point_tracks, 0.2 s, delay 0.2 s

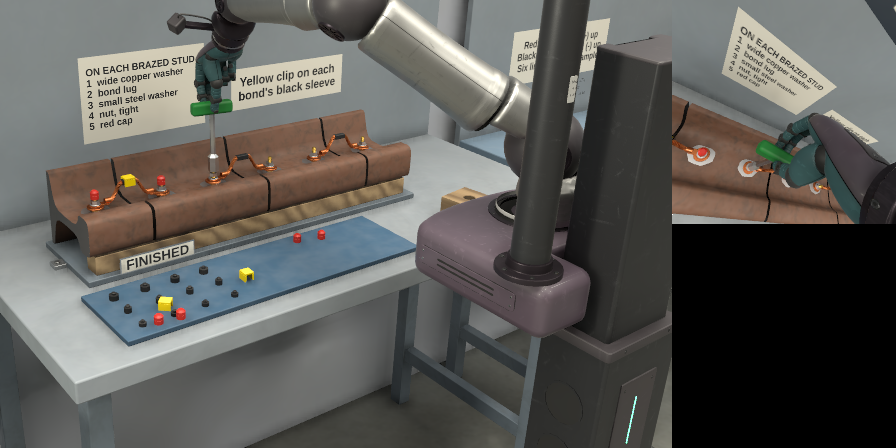R -230 -223 1657, -3 91 40, -44 -37 82, 14, tips 15 32 124, 24 61 125, 7 62 125, -10 43 56, -22 42 51. Base. Camera 1539, 4 -91 -41
0: (209.0, 37.8, 1.609)
1: (213.9, 105.0, 1.644)
2: (207.9, 100.1, 1.671)
3: (0.015, 0.032, 0.124)
4: (0.024, 0.061, 0.125)
5: (0.007, 0.062, 0.125)
6: (-0.010, 0.043, 0.056)
7: (-0.022, 0.042, 0.051)
base: (0.000, 0.000, 0.000)

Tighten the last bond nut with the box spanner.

0: (208.8, 37.5, 1.606)
1: (215.6, 102.6, 1.654)
2: (205.1, 101.7, 1.656)
3: (0.018, 0.061, 0.112)
4: (0.021, 0.047, 0.120)
5: (0.005, 0.048, 0.119)
